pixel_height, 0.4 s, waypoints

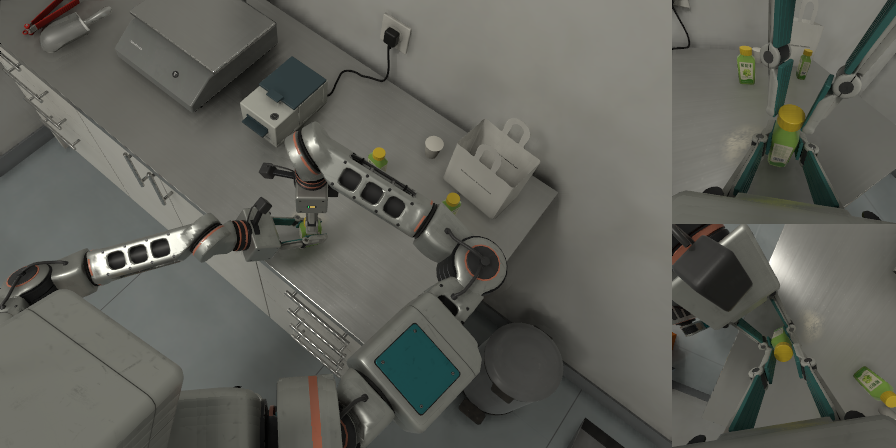R -12 1051 526, 0 100 0, 0 0 100, 30. L -5 1116 530, 82 48 30, 35 -1 -94, 30. Camera 1175, 3 90 44, 100 -4 0

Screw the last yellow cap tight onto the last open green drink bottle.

R311218125501508500489 L315230060501499500487
